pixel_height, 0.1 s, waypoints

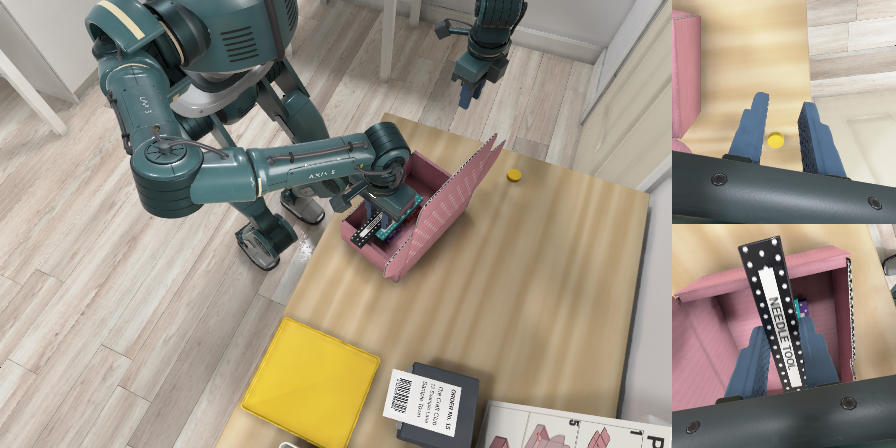R 52 752 410, 1 100 -1, -73 1 68, 25. L 244 704 655, 0 100 1, 69 0 72, 26. Base. Camera 865, -3 88 47, 100 4 0

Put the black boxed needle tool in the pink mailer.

R401193113501501500475 L469097161500500500501 B500500500
